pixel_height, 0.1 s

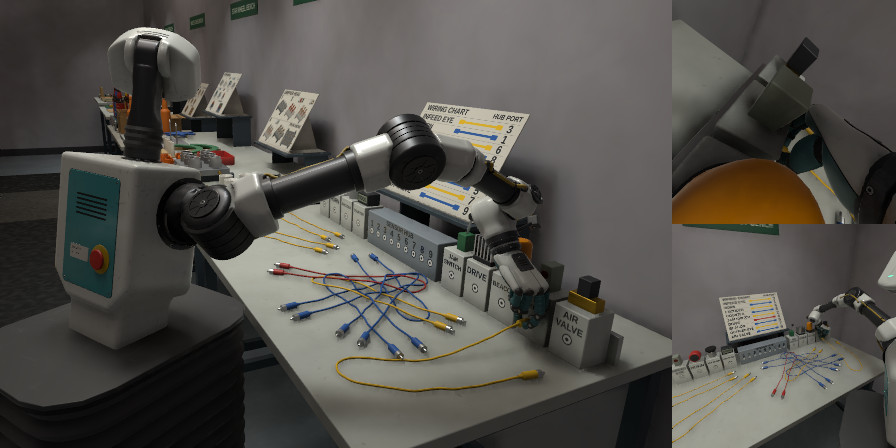R 390 470 927, 2 100 1, 44 0 -90, 9, tips 13 33 124, 24 56 125, 8 57 125, -10 43 56, -22 42 51. Base. Camera 522, 1 29 96, 100 -3 0

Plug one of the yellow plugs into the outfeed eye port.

R524318052501500499491t508528489i497487495m498488494r500500500l500500500 B500500500
